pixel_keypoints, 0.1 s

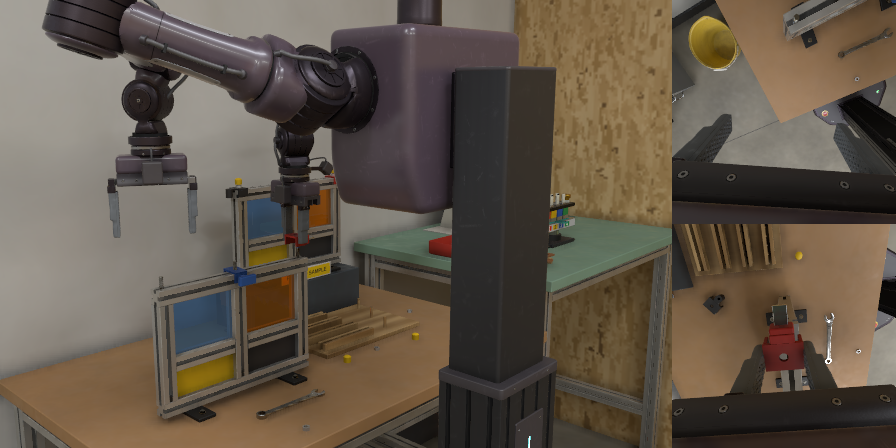R -88 27 1570, 0 98 17, 70 12 -70, 38. L -300 6 1198, 1 98 18, 97 -5 26, 110. Base. Camera 1344, -1 -98 -19

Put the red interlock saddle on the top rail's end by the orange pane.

R459447501457528493464530510 L316396500359501500279507500 B500500500
